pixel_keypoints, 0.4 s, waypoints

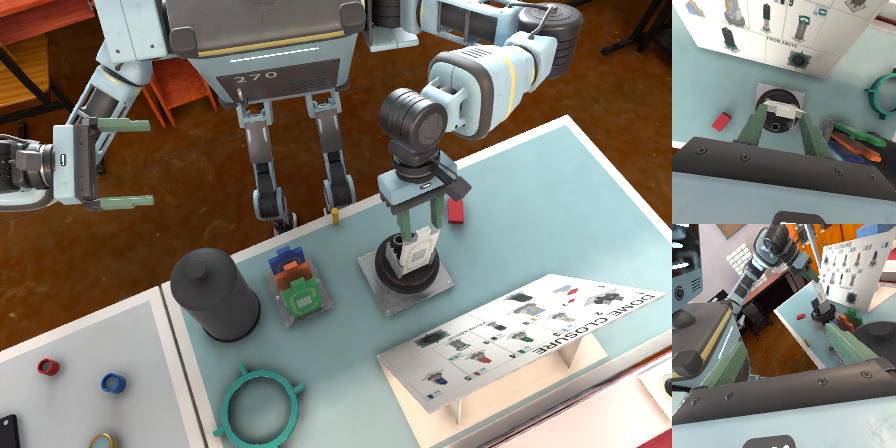R -300 -96 747, 97 -7 25, 11 98 -17, 110. L 142 5 795, 18 70 69, -91 38 -16, 46. Base. Camera 951, -5 -46 -88

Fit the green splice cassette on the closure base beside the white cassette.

R224412500 L551415459
